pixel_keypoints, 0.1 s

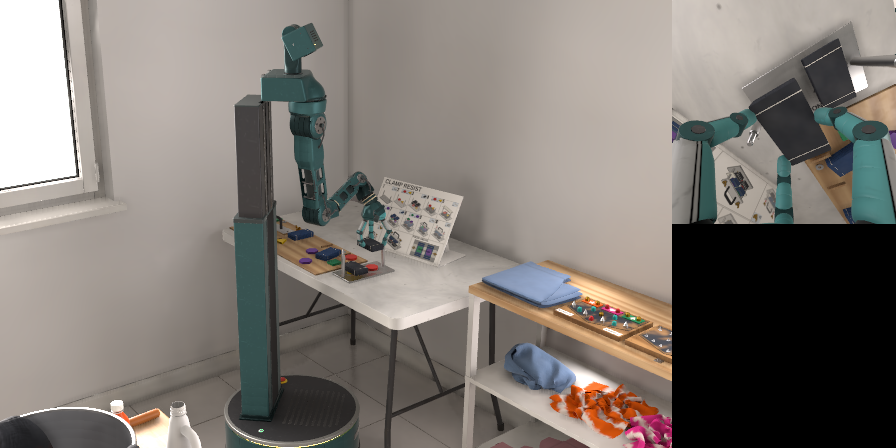R 145 65 3448, 0 95 32, -91 -13 40, 75, tips 0 -45 152, 41 24 152, -38 22 152. Base. Camera 1288, 0 -95 -32

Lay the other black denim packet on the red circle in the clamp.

R537492501546537502528533500t500501500i491495499m506501500 B500500500
